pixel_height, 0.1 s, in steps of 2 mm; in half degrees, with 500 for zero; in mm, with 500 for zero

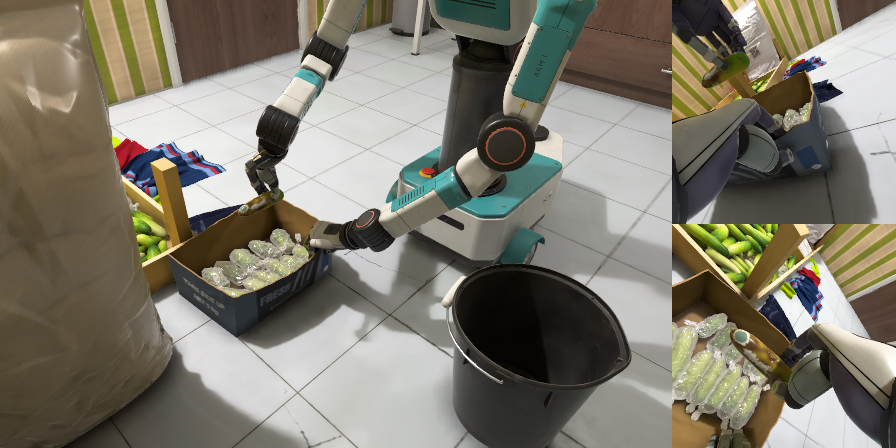R -161 634 958, 22 98 1, -72 15 68, 25, tips 15 29 121, 21 69 123, 4 69 123, -13 66 119, -28 65 107. L -32 775 925, -16 94 30, 87 28 -41, 5, tips 15 -40 122, 21 -61 122, 4 -59 124, -12 -63 119, -28 -61 108. Camera 883, 0 60 80, 100 0 0

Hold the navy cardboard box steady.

R276191133490498487485t502524491i499482496m500493498r500500500l500501500 L323249054500499500495t500498500i500500500m500502499r500500500l500501500
